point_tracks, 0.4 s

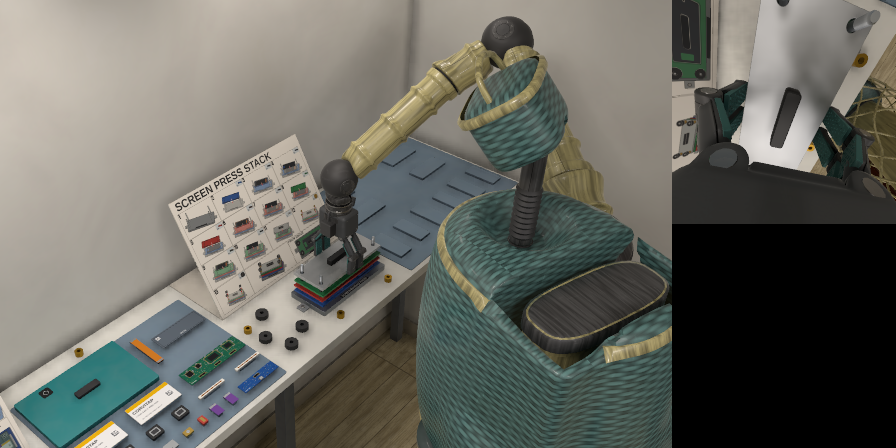R 6 82 1965, -1 81 59, 76 39 -52, 92. Base. Camera 1306, 1 -81 -59
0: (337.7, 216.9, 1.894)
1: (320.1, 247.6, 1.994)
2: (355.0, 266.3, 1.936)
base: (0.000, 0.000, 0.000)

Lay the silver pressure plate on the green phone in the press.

0: (337.8, 217.3, 1.895)
1: (322.0, 248.9, 1.992)
2: (353.1, 265.7, 1.940)
